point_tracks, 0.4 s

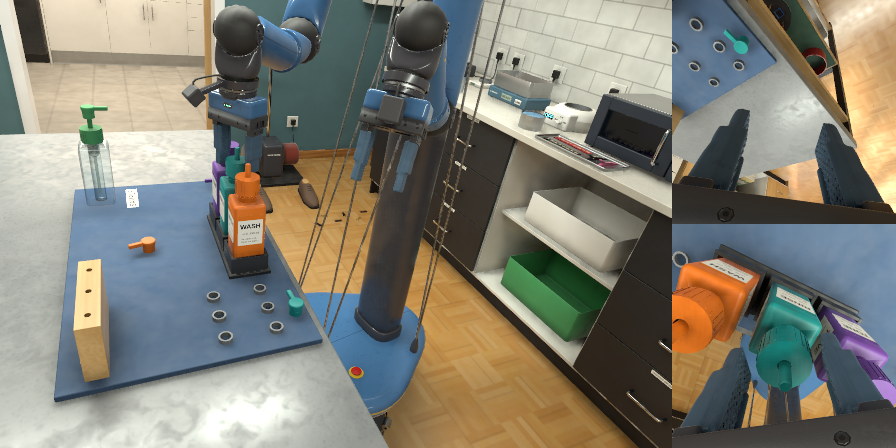R -180 -115 846, -12 86 50, -85 -35 40, 59. L 64 -68 693, -27 96 11, 92 29 -28, 56. Base. Camera 532, 12 -86 -50
0: (237.0, 94.7, 0.786)
1: (253.2, 166.5, 0.830)
2: (220.2, 153.9, 0.861)
10: (400.0, 98.5, 0.680)
11: (401.5, 184.1, 0.682)
12: (354.0, 171.0, 0.703)
base: (0.000, 0.000, 0.000)

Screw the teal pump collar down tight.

0: (237.2, 100.6, 0.791)
1: (247.8, 169.9, 0.839)
2: (224.7, 160.8, 0.862)
10: (399.7, 98.2, 0.680)
11: (401.3, 183.8, 0.682)
12: (353.7, 170.8, 0.703)
